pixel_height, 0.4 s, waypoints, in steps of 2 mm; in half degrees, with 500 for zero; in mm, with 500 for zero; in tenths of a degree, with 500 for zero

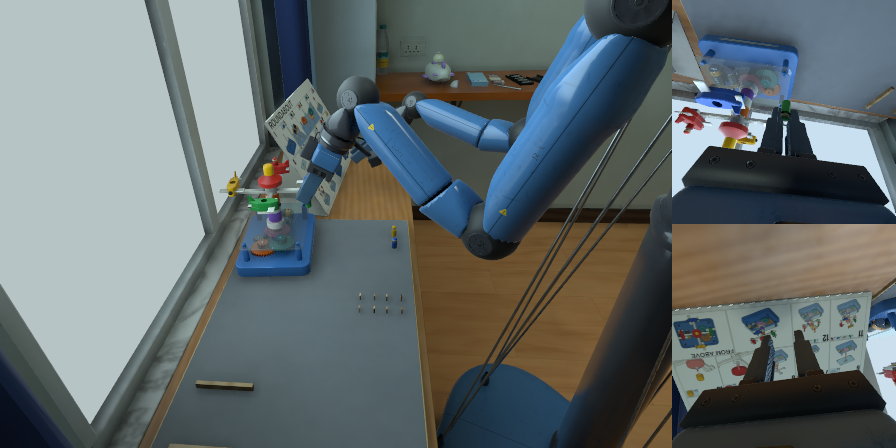R 39 534 1173, -75 66 2, -3 0 -100, 30. L -80 422 748, -49 87 4, -9 0 -100, 11. Base. Camera 1502, -2 55 83, 100 4 0

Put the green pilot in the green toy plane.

R355154484 L266180554500500500489 B500500500
